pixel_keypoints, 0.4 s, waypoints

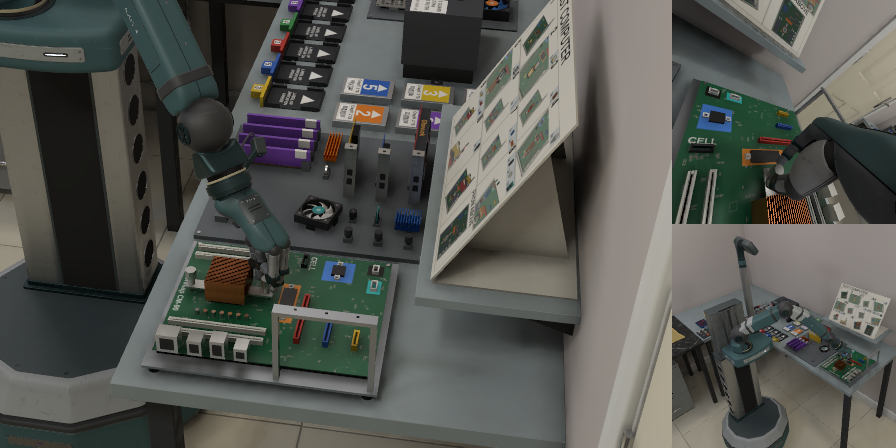R -99 78 1525, -2 80 60, 65 47 -60, 9, tips 16 30 125, 16 62 126, 7 45 70. Base. Camera 1040, 2 -80 -60

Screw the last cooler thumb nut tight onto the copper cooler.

R429479500425574498435585501t486506500i513494500m500500499 B500500500
